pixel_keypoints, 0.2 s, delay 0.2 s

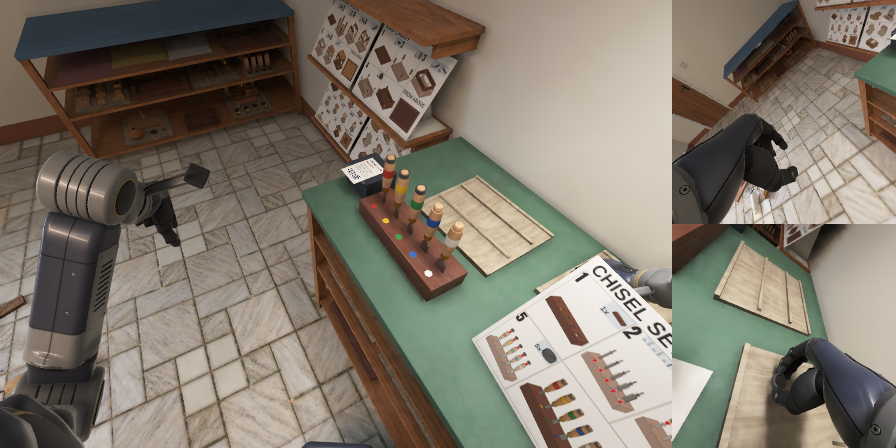R 575 161 752, 0 65 76, -12 -76 64, 18, tips 15 29 124, 23 64 125, 7 62 125, -10 40 59, -21 40 54. L -290 12 573, 0 65 76, 38 70 -60, 17, tips 15 -25 125, 15 -69 126, 6 -43 74, -10 -41 66, -21 -39 59. Base. Camera 715, 0 -65 -76

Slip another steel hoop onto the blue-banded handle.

R786503452760565453751553442t500511498i499495498m500495498r500501497l500501498 L307433499t500501500i500500500m500500500r500500500l500500500 B500500500
